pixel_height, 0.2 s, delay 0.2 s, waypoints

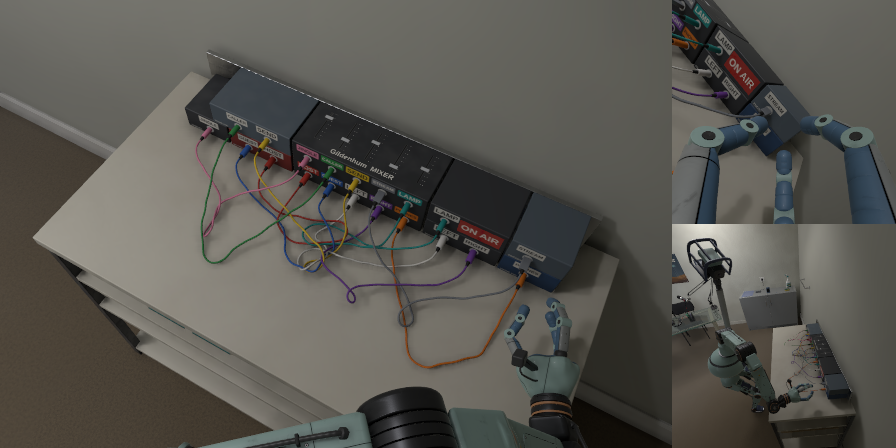R 365 916 377, 13 7 99, 96 -26 -10, 39, tips 0 -28 147, 24 14 147, -24 14 147. Base. Camera 1046, 1 86 52, 100 -2 0

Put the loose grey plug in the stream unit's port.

R553356140487473481501t500500500i500500500m500500500 B500500500
